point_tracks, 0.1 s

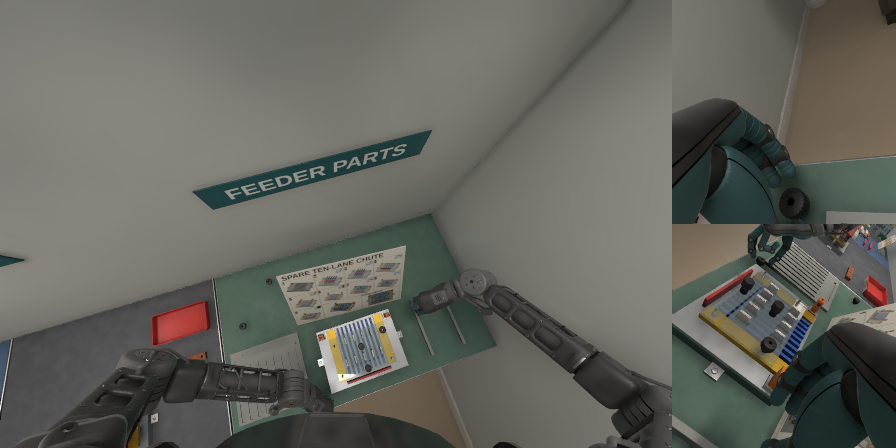R 301 280 807, 0 36 93, -93 35 -13, 28, tips 15 25 124, 24 68 125, 7 69 125, -10 40 66. L -55 602 799, 0 36 93, -74 -63 24, 36, tips 15 -21 124, 23 -72 125, 6 -72 125, -10 -40 66. Base. Head 0 69. Camera 992, 0 -36 -93
0: (436.3, 302.6, 0.696)
1: (428.5, 301.5, 0.811)
2: (416.3, 307.0, 0.804)
3: (0.015, 0.025, 0.124)
4: (0.024, 0.068, 0.125)
5: (0.007, 0.069, 0.125)
6: (-0.010, 0.040, 0.066)
10: (316.2, 413.1, 0.688)
11: (313.0, 392.7, 0.806)
12: (324.8, 406.0, 0.793)
13: (0.015, -0.021, 0.124)
14: (0.023, -0.072, 0.125)
15: (0.006, -0.072, 0.125)
16: (-0.010, -0.040, 0.066)
base: (0.000, 0.000, 0.000)
head: (0.000, 1.201)

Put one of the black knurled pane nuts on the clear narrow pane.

0: (436.4, 302.6, 0.696)
1: (428.5, 301.4, 0.811)
2: (416.4, 306.9, 0.804)
3: (0.015, 0.026, 0.124)
10: (316.4, 412.1, 0.695)
11: (313.2, 392.0, 0.814)
12: (324.9, 405.2, 0.800)
16: (-0.010, -0.041, 0.065)
head: (0.002, 1.198)
